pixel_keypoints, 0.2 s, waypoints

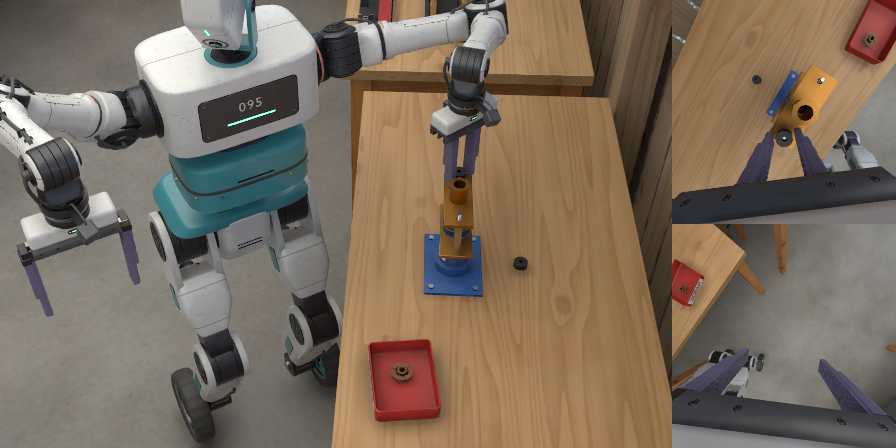R -380 103 1484, 2 71 70, -89 33 -31, 128. L 246 -103 1904, 2 71 70, -81 43 -41, 39. Camera 2301, -2 -71 -70

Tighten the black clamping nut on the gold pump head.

R240516500301573500209621500 L626351500621436495620407505
